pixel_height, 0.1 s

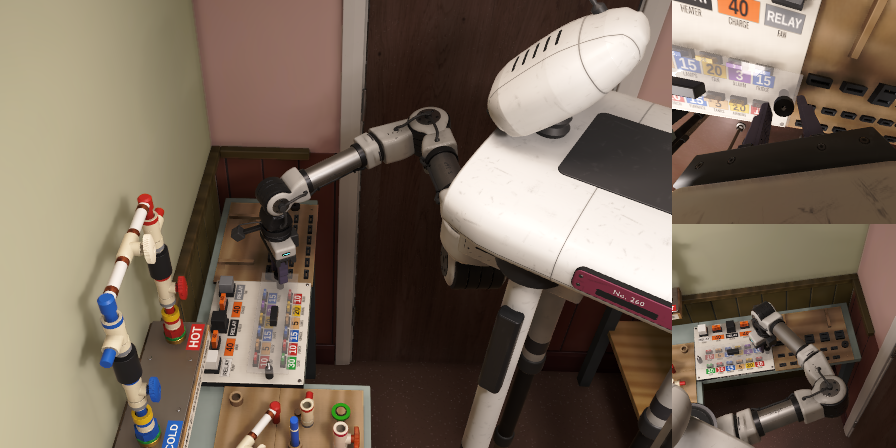R -115 1097 1078, 0 100 0, -40 0 91, 36. Base. Camera 1156, 1 66 75, 100 -1 0

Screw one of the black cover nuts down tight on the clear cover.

R279271059500471501464 B500500500
